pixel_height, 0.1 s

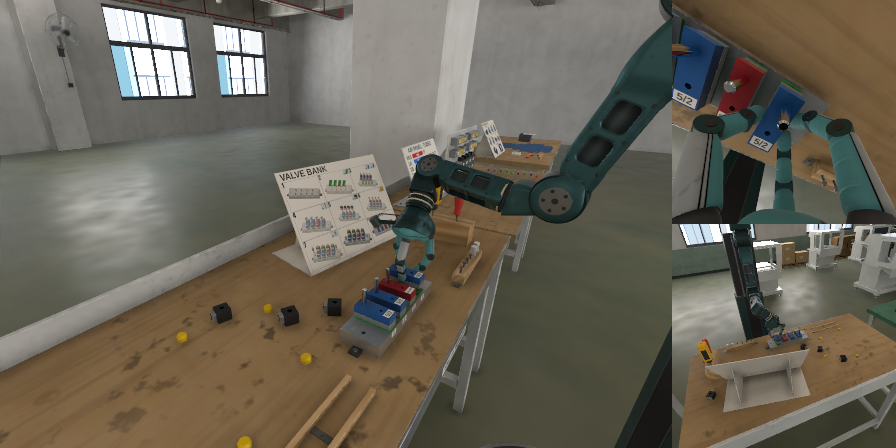R 180 418 728, -4 100 -2, 56 4 83, 26, tips 0 -34 153, 13 8 150, -12 7 151. Base. Camera 493, 0 38 93, 100 -1 0

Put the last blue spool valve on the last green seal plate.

R407270070500500500485t500512496i500493498m503492497 B500500500
